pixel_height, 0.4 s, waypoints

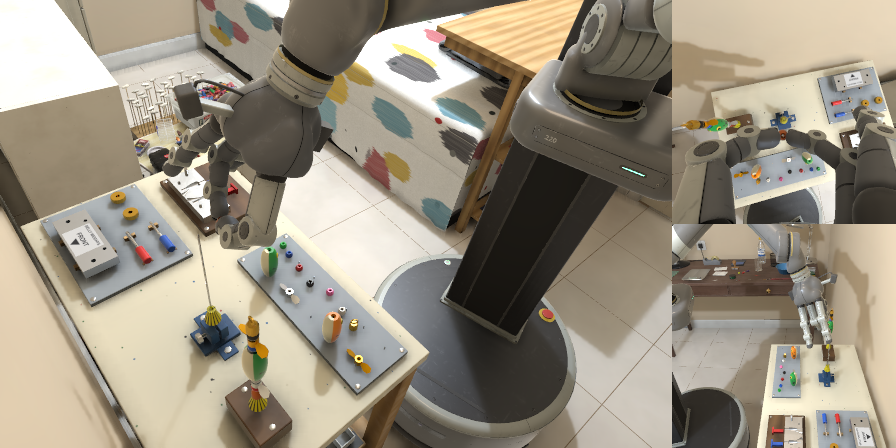R -97 382 369, -43 88 -17, -43 -4 90, 6, tips 0 -17 158, 30 99 175, 0 12 160, -30 108 170. Base. Camera 623, 6 71 70, 100 -9 0

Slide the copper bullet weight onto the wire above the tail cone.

R205222240499495500494t500505498i500500500m500493497r500500500 B500500500
